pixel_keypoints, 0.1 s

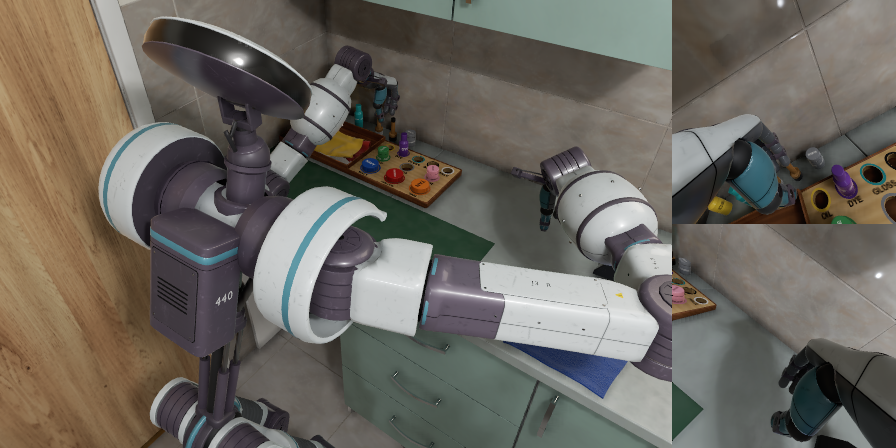R 535 -18 1331, 5 75 66, 52 -58 62, 40, tips 21 28 153, 30 88 154, 6 88 155. L 160 -358 1708, 11 73 67, -59 59 -55, 31, tips 22 -32 154, 30 -83 155, 5 -84 155. Base. Camera 1004, -5 -75 -66

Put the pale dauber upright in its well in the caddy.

R720431500706499498713477502t500500500i500500500m500500500 L544282503544337504549327502t499499500i500500500m500500500 B500500500
